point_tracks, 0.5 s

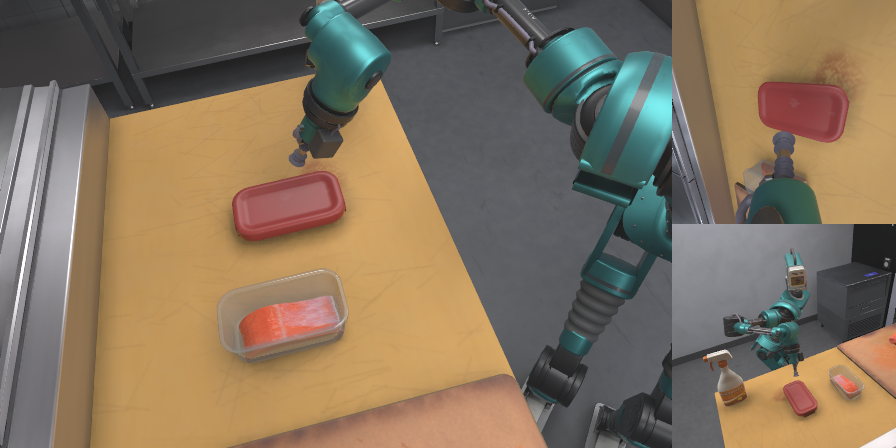R -55 -89 743, -41 53 74, 82 -13 55, 40. Camera 643, -9 -60 -79
0: (330.6, 98.6, 0.654)
1: (277.1, 160.6, 0.726)
2: (314.1, 158.0, 0.759)

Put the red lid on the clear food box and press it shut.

0: (329.8, 104.9, 0.662)
1: (276.0, 165.0, 0.734)
2: (312.4, 162.0, 0.767)
